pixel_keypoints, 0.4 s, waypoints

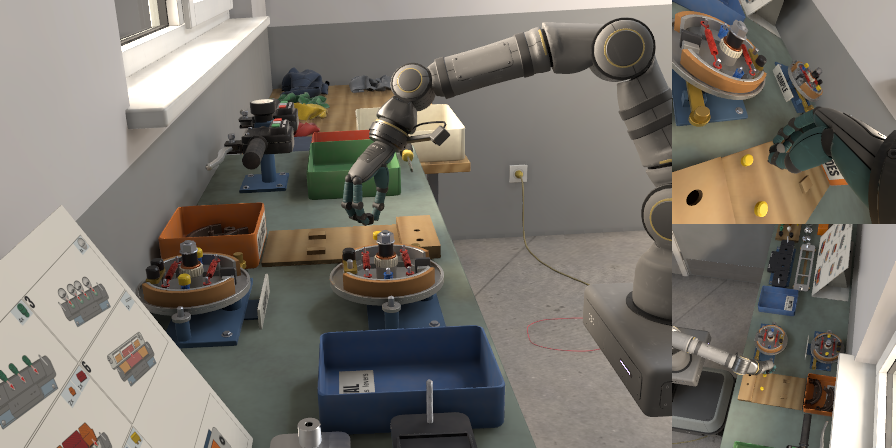R 53 -14 1191, 6 94 34, -84 23 -49, 10, tips 13 28 105, 20 52 105, 5 51 105. Base. Camera 463, -5 -94 -34

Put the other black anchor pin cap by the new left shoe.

R515380399524497402515502403t500508497i499495499m500495499 B500500500
